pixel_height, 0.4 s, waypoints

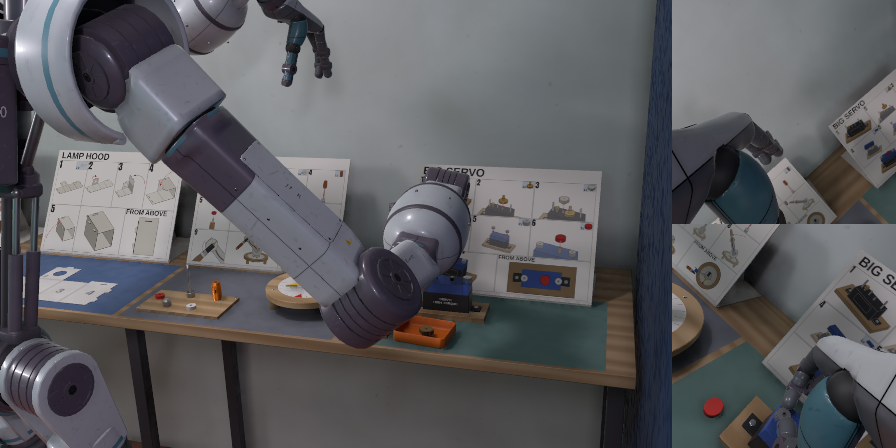R 174 624 1538, -2 100 -1, 7 1 100, 2, tips 23 41 133, 27 72 135, 9 55 81. L -72 192 1643, 0 100 0, -52 0 -85, 119, tips 21 14 152, 30 -130 154, 6 -130 154. Base. Camera 704, -1 31 95, 100 5 0

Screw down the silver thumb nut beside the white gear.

R429276078499594497498t502506498i501494497m500500501 L305073513500500500500 B500500500
